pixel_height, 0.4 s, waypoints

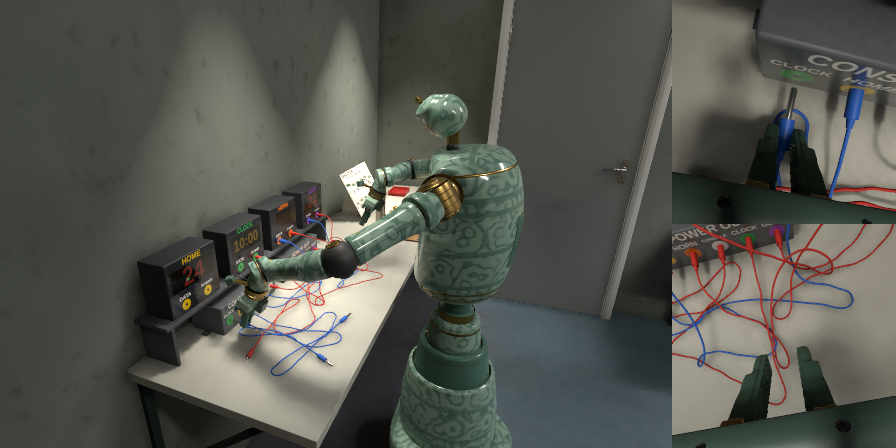R 106 541 1511, -37 91 16, 39 0 92, 26. L -297 704 1043, -35 92 16, 40 0 92, 12. Base. Camera 753, -1 34 94, 100 2 0

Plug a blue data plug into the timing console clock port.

R363220212500500500500 L243321048498500495488 B500500500
